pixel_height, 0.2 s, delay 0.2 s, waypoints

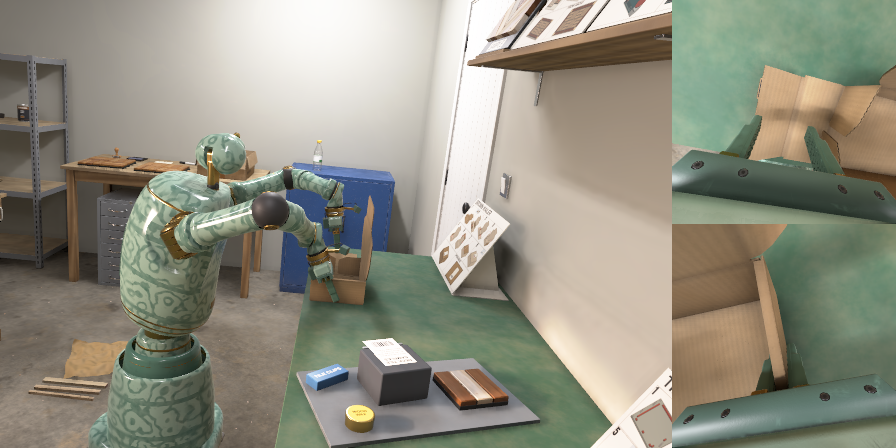R 57 613 1527, 45 89 -1, 2 -2 -100, 10. L 60 560 1873, 18 98 -4, 1 -4 -100, 60. Base. Camera 632, 2 24 97, 100 -10 0

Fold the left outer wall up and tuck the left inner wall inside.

R335299008499500498498 L336245059496501500440 B500500500
